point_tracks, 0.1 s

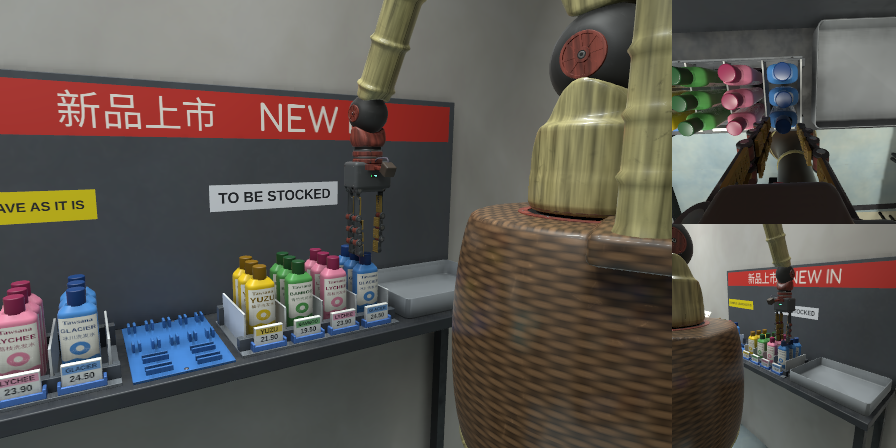R 67 44 980, 0 99 16, 87 -8 49, 42. Base. Camera 368, 0 -99 -16
0: (366.3, 188.3, 0.961)
1: (353.8, 244.5, 0.965)
2: (377.4, 241.6, 0.995)
base: (0.000, 0.000, 0.000)

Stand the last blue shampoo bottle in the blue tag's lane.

0: (374.5, 168.5, 0.950)
1: (361.9, 225.4, 0.954)
2: (385.4, 223.0, 0.984)
